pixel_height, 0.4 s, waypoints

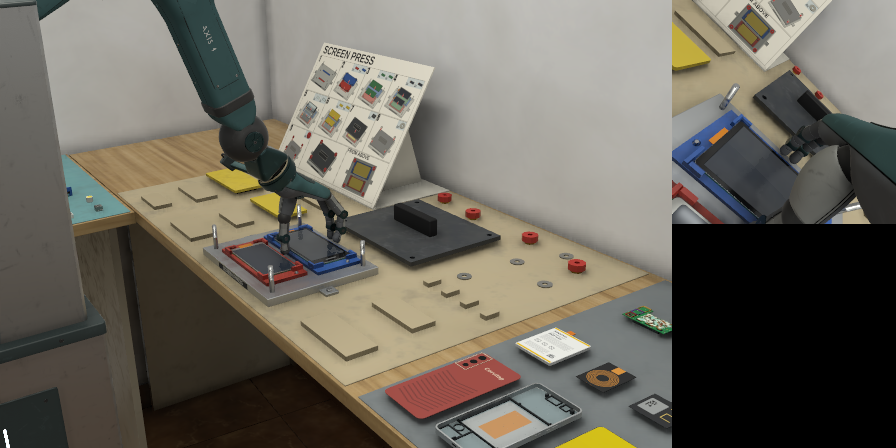R -63 534 1301, 1 100 1, 84 -2 54, 80, tips 15 -1 124, 21 94 126, 4 94 125. Base. Camera 568, -1 36 93, 100 3 0

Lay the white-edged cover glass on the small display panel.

R315213078500501500492t500505501i500497500m500498500 B500500500
